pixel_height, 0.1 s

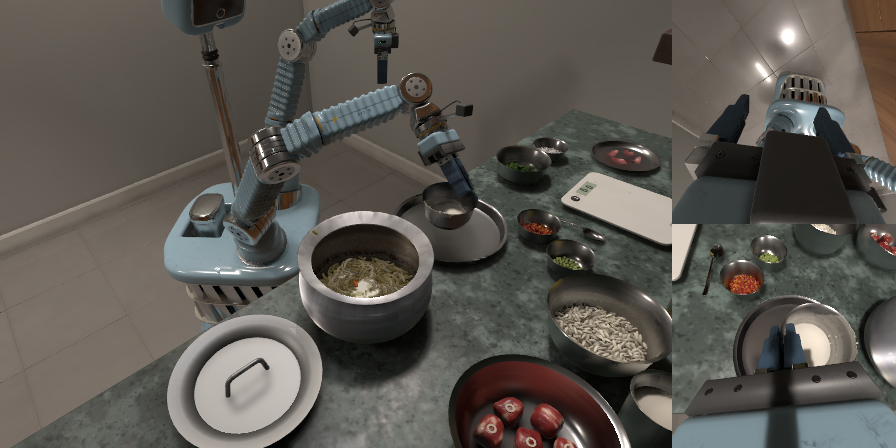R 235 516 742, 42 65 -63, -61 -31 -73, 9. L 118 489 1340, 0 100 0, -9 0 -100, 94. Camera 606, -3 63 78, 100 5 0

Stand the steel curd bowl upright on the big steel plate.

R462195066500498500491 L381072117500500500500
